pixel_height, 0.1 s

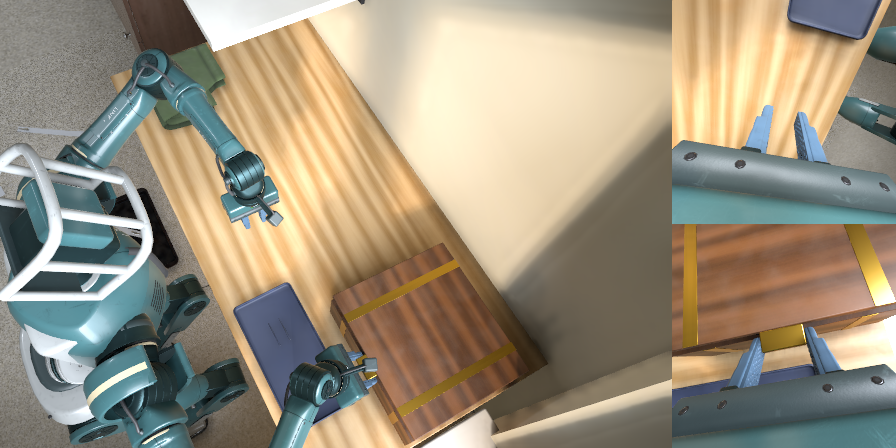R 118 1171 236, 52 80 29, 48 0 -88, 50. L -124 1121 553, 1 100 0, -88 1 -48, 28. Base. Camera 1284, 5 90 44, 100 -5 0

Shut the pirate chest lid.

R362368104499500501497 L253218163
